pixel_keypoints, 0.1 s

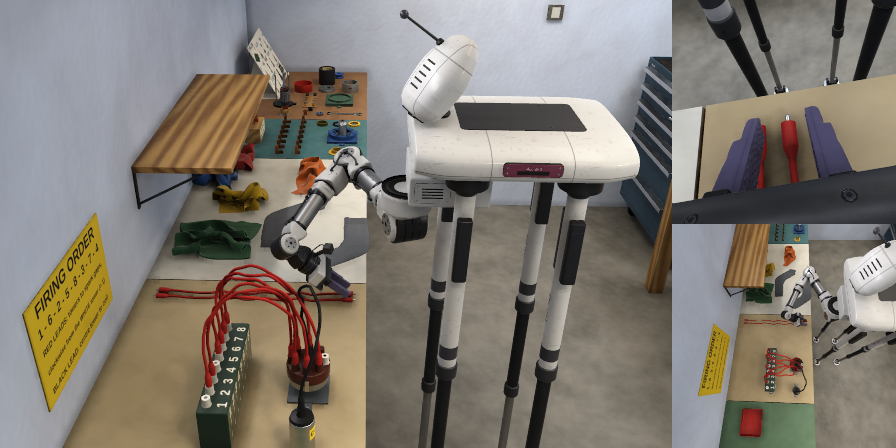R 28 188 2025, 77 56 32, 1 48 -88, 36. Base. Camera 1202, 0 -87 -49

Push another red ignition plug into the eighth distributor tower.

R478570507509598502509610508
